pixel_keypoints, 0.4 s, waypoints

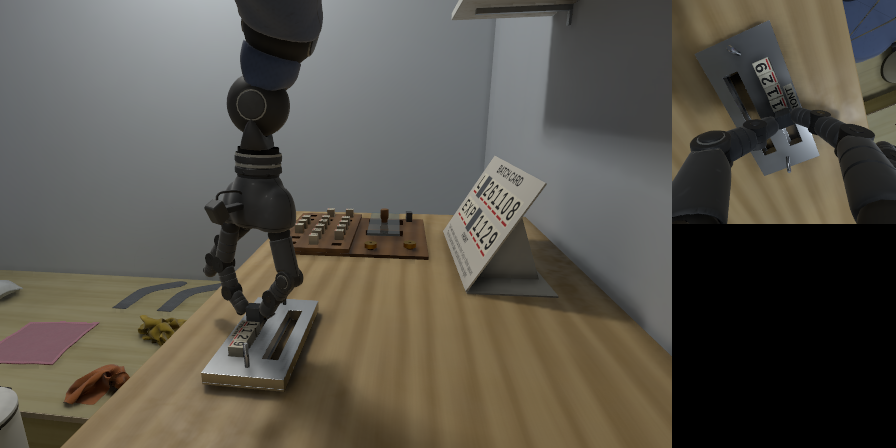R -109 106 600, -5 96 27, -82 -19 53, 63, tips 0 -18 176, 15 17 178, -15 118 160. Base. Camera 1122, -1 -96 -27

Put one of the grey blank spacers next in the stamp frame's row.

R422500499439633506404612493t500505499i500493498m500500500 B500500500
